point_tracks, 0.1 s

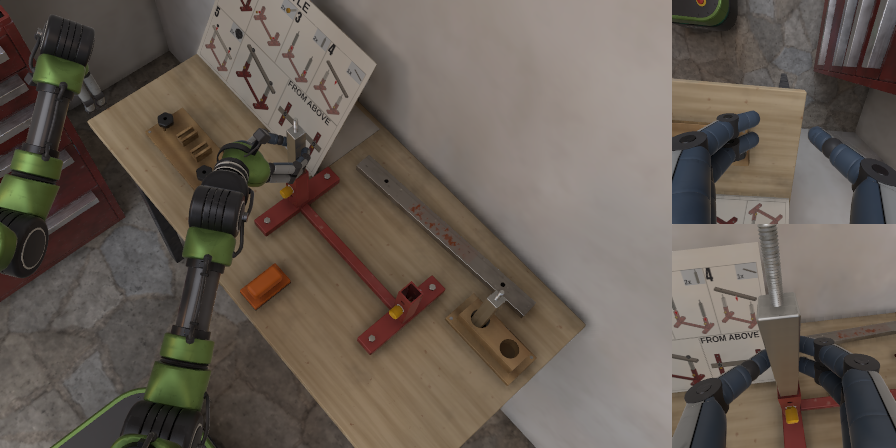R -75 -133 1213, 68 -29 68, 62 72 -32, 19, tips 0 -18 145, 12 18 147, -12 18 147. L -502 -261 1347, -4 41 91, -65 -71 29, 47, tips 0 32 145, 12 -32 146, -12 -32 146. Base. Camera 1270, 4 -41 -91
0: (241.8, 164.0, 1.132)
1: (286.8, 141.6, 1.219)
2: (299.7, 156.4, 1.207)
3: (0.000, -0.018, 0.145)
4: (0.012, 0.018, 0.147)
5: (-0.012, 0.018, 0.147)
10: (64.4, 54.1, 1.238)
11: (75.0, 81.8, 1.357)
12: (93.0, 103.5, 1.337)
13: (0.000, 0.032, 0.145)
14: (0.012, -0.032, 0.146)
15: (-0.012, -0.032, 0.146)
base: (0.000, 0.000, 0.000)

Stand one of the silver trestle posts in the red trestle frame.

0: (241.9, 166.6, 1.139)
1: (289.0, 146.8, 1.224)
2: (297.1, 156.1, 1.217)
3: (0.000, 0.002, 0.136)
4: (0.012, -0.002, 0.139)
5: (-0.012, -0.002, 0.139)
10: (64.3, 54.1, 1.238)
11: (74.9, 81.7, 1.357)
12: (93.0, 103.6, 1.337)
13: (0.000, 0.033, 0.145)
